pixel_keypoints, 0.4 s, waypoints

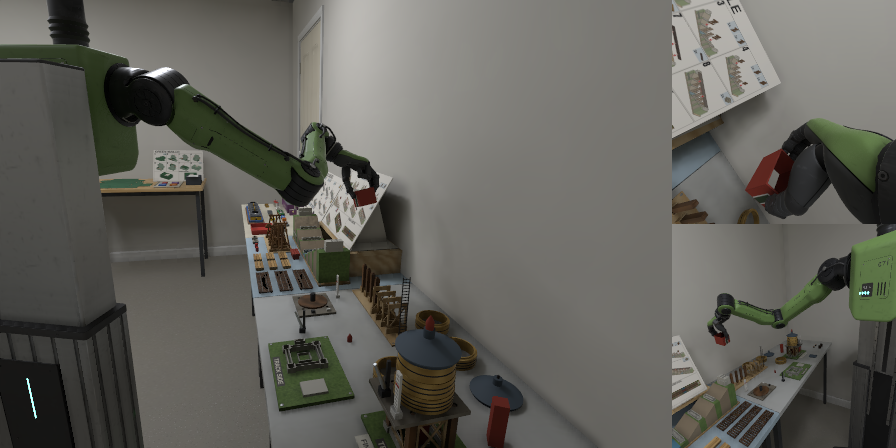R 86 -100 1134, 31 94 -10, 89 -26 36, 52, tips 16 10 124, 24 77 125, 6 77 125, -10 43 55. Base. Camera 524, 3 -97 -26

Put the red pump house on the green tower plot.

R514397500519453502534447497t500511499i499495500m500494499r500500500 B500500440
